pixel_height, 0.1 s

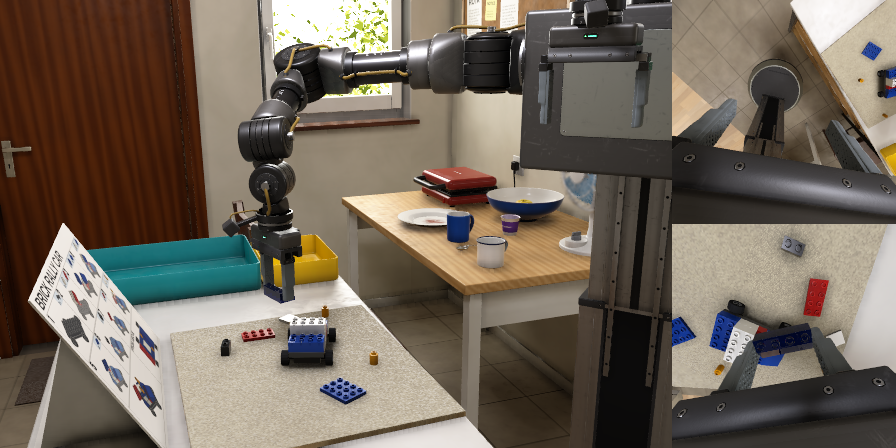R -122 434 1172, 0 100 0, -58 0 81, 62. L 347 96 905, 0 100 0, -82 0 57, 110. Base. Camera 560, -1 25 97, 100 3 0

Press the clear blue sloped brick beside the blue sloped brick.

R289289127500458500490 L589115465500500500500 B500500500
